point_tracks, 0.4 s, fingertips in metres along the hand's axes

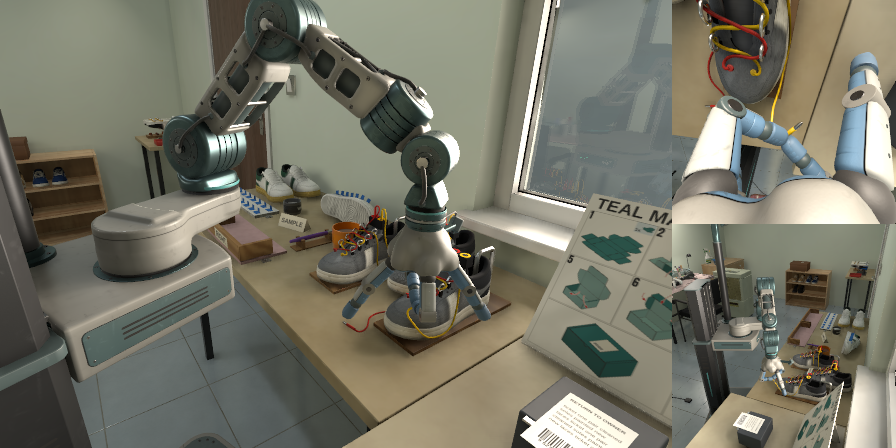R 133 150 631, 0 94 35, -1 35 -94, 0, tips 0 -7 128, 109 0 150, 0 9 128, -112 0 148. Base. Camera 456, 0 -94 -35
0: (421.5, 247.7, 0.588)
1: (414.5, 310.7, 0.640)
2: (416.8, 317.7, 0.621)
3 thumb: (0.000, -0.007, 0.128)
4 index: (0.109, 0.000, 0.150)
5 middle: (0.000, 0.009, 0.128)
6 ring: (-0.112, 0.000, 0.148)
base: (0.000, 0.000, 0.000)

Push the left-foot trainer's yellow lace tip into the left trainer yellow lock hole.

0: (431.9, 215.6, 0.595)
1: (419.9, 281.6, 0.643)
2: (430.5, 285.8, 0.631)
3 thumb: (0.000, -0.001, 0.122)
4 index: (0.104, 0.000, 0.152)
5 middle: (0.000, -0.001, 0.119)
6 ring: (-0.101, 0.000, 0.154)
